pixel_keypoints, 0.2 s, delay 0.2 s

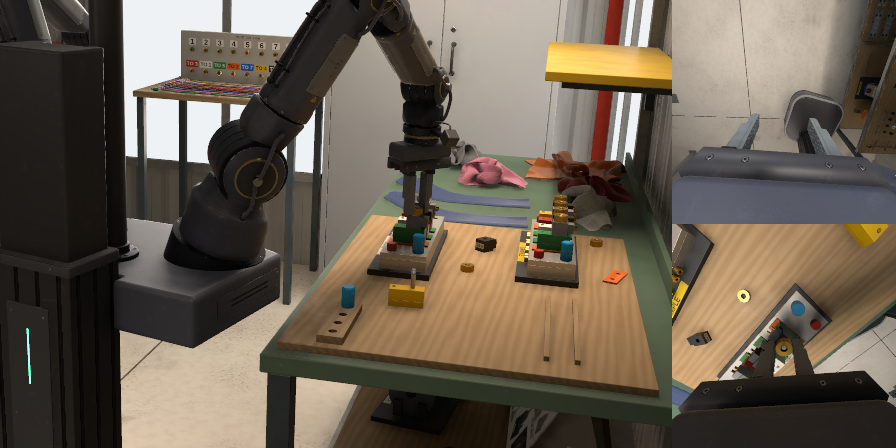R 147 -32 1749, -4 96 28, -83 12 -55, 23. L -525 -177 2006, -5 96 27, 96 12 -25, 70. Base. Camera 562, 4 -96 -27

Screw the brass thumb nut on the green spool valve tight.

R583377500588473493568472507 L250288500 B500500500
